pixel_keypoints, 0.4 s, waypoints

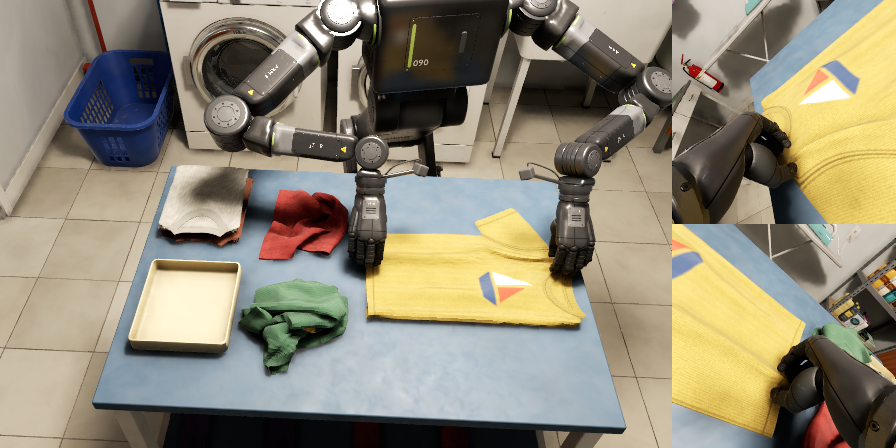R 82 64 1340, -1 69 73, -4 73 -68, 26, tips 15 24 125, 21 66 125, 4 66 125, -12 64 122, -28 67 109. L 468 78 1334, -2 69 73, 4 -73 69, 24, tips 15 -26 125, 21 -65 126, 4 -65 125, -13 -66 121, -28 -67 109. Base. Camera 1034, 2 -69 -73

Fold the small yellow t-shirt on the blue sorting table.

R540489498537539494537555502t499508500i500491500m500492500r500490500l500490500 L732498499715549495717563504t499491500i500512499m500508500r500508500l500508500
